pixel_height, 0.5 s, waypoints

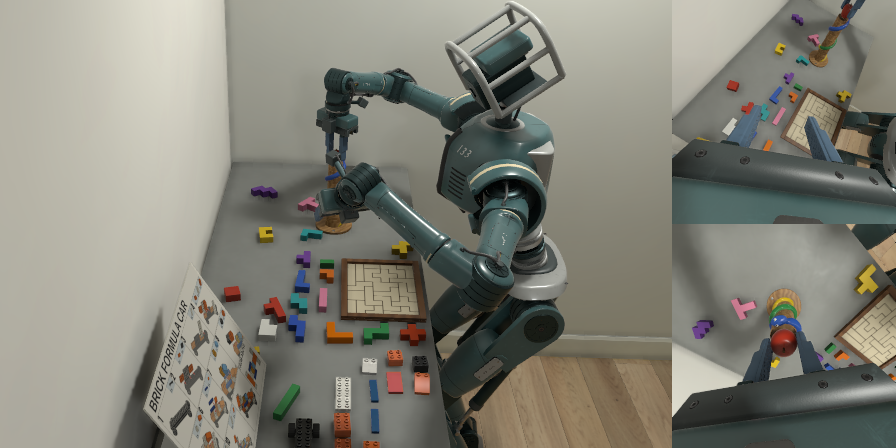R 30 908 1950, 0 100 0, 76 0 -65, 34. L 23 829 1477, -23 71 67, 94 0 33, 62. Base. Camera 1135, 2 50 87, 100 -3 0

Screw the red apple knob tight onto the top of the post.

R335153228500516500496 L333212307500500500500 B500500500
